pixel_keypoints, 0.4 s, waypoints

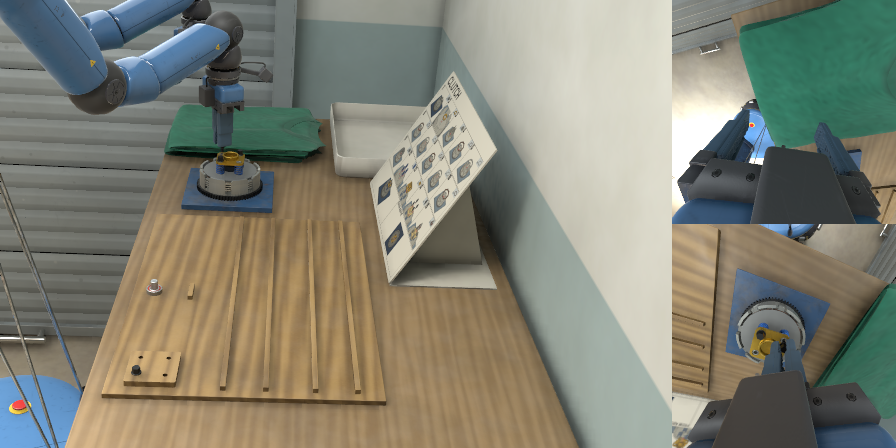R -232 -174 1758, -7 89 46, -53 -42 73, 9. L -321 -327 1990, -7 89 46, 93 22 -28, 94. Base. Camera 777, 7 -89 -46

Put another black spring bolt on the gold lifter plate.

R387290501388376503384371499 L361211500 B500500500
